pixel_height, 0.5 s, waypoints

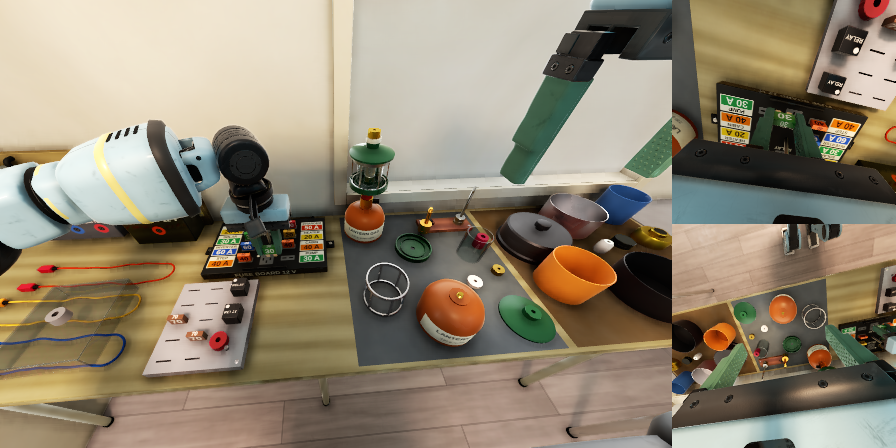R 210 90 172, 0 100 0, -100 0 -8, 110. L -141 361 313, 1 100 -1, -100 1 -8, 28. Base. Camera 453, 0 68 73, 100 0 0

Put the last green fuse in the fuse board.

R586162362500500500500 L284246062501500500472 B500500500
